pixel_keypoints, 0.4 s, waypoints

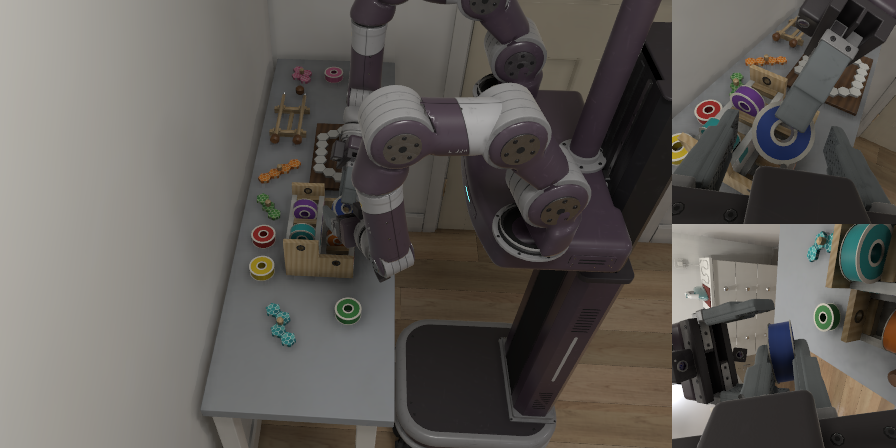R 22 -49 1256, -16 97 -19, -22 15 96, 20. L 25 -28 1233, -30 -35 89, 95 -19 25, 78. Base. Camera 1106, 0 -66 -75

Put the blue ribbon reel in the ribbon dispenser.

R520373486506458514505457499 L544531480539497486495522481 B500500500
